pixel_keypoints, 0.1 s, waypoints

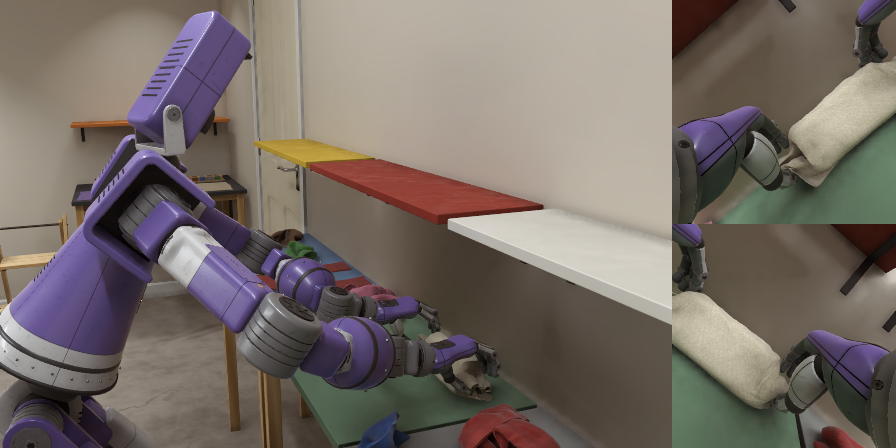R 269 295 1251, 60 71 36, 69 -69 22, 36, tips 15 21 125, 21 72 126, 4 72 125, -13 73 121. L 198 253 1449, 60 71 37, -78 63 4, 36, tips 15 -21 124, 21 -73 126, 4 -73 125, -12 -72 122. Base. Camera 605, -2 -98 -22

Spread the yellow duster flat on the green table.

R604662487627742487649705488t499500500i500500500m500500500r500500500 L552605506572672506594647506t500500500i500499500m500499500r500500500 B500500500
